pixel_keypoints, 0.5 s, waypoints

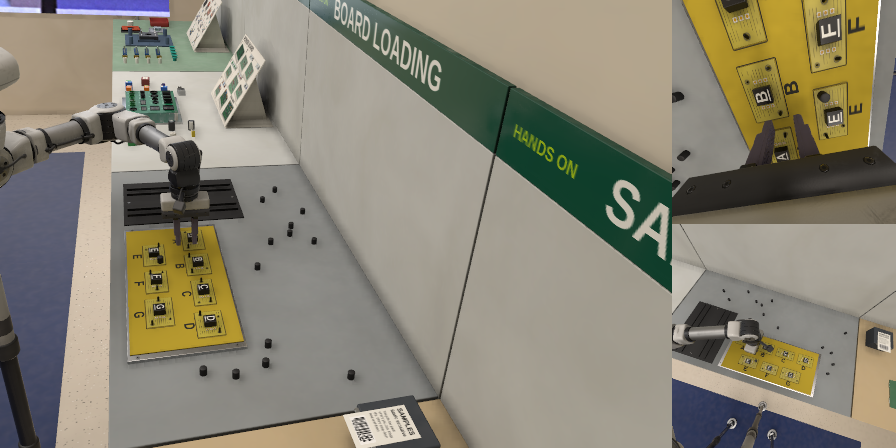R -372 37 1553, -9 87 48, -95 7 -30, 27. Base. Camera 1729, 9 -87 -48

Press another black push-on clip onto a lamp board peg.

R427442565434502562417504563
